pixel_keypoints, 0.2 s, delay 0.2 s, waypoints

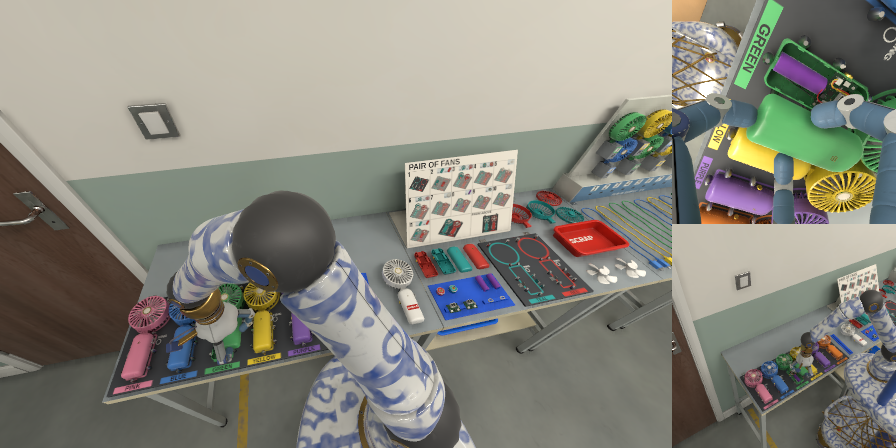R -266 289 652, 0 69 72, -19 -71 68, 48, tips 0 -32 134, 28 16 133, -28 16 134. Base. Camera 730, 0 -70 -72

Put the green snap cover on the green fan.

R367651515383695521385664505t500501500i495498498m505500498 B500500500
